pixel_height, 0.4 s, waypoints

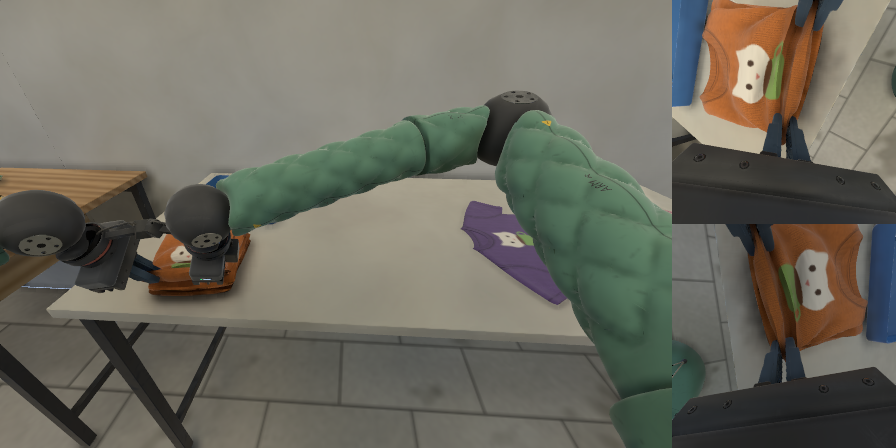R -241 373 418, -25 87 43, -10 -46 88, 7. L -366 373 405, 13 87 47, 10 46 -88, 8. Base. Camera 442, 0 53 85, 100 0 0

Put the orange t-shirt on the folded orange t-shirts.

R216270067501500500497 L151275067501500500497 B500500500
